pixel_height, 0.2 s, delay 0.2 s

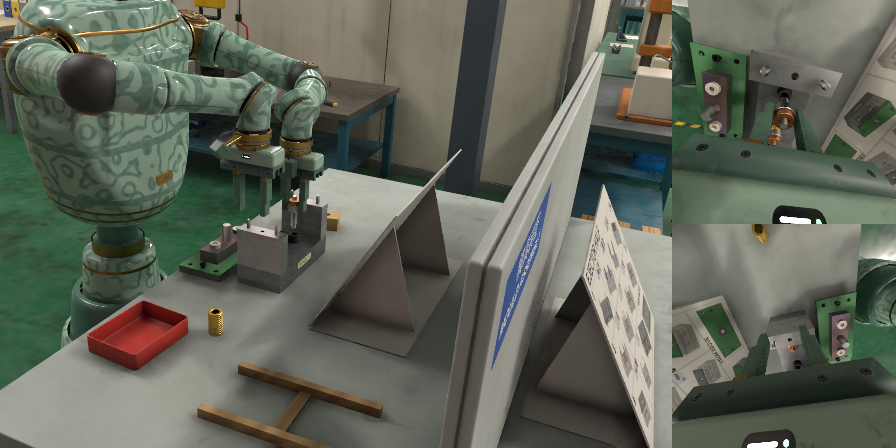R -132 495 1167, 0 100 0, -92 0 40, 42. L -60 557 1336, 0 100 -1, 91 0 -41, 29. Base. Camera 687, 2 41 91, 100 -5 0

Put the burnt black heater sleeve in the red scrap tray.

R271204168500500500500 L304162212500500500486 B500500500
